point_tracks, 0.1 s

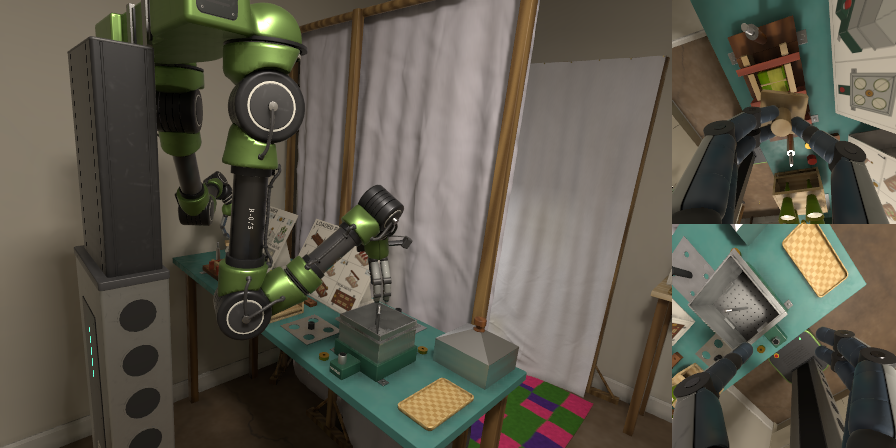R 102 156 960, 7 95 31, 11 31 -95, 69, tips 0 -44 145, 12 43 147, -12 42 147. L -443 49 1674, -6 98 19, 93 -1 37, 12, tips 0 15 145, 12 -14 146, -12 -14 145. Base. Camera 1436, 6 -97 -23
0: (374.7, 240.8, 0.922)
1: (373.0, 278.4, 1.002)
2: (380.5, 295.1, 0.918)
3: (0.000, -0.044, 0.145)
4: (0.012, 0.043, 0.147)
5: (-0.012, 0.042, 0.147)
10: (231.9, 206.7, 1.652)
11: (235.3, 234.3, 1.680)
12: (227.8, 234.4, 1.668)
13: (0.000, 0.015, 0.145)
14: (0.012, -0.014, 0.146)
15: (-0.012, -0.014, 0.145)
base: (0.000, 0.000, 0.000)

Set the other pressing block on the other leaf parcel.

0: (374.8, 240.9, 0.922)
1: (373.1, 278.4, 1.002)
2: (380.6, 295.2, 0.918)
5: (-0.012, 0.043, 0.147)
10: (228.0, 212.9, 1.676)
11: (228.5, 240.4, 1.696)
12: (224.1, 240.5, 1.684)
13: (0.000, -0.003, 0.137)
14: (0.012, 0.002, 0.139)
15: (-0.012, 0.001, 0.139)
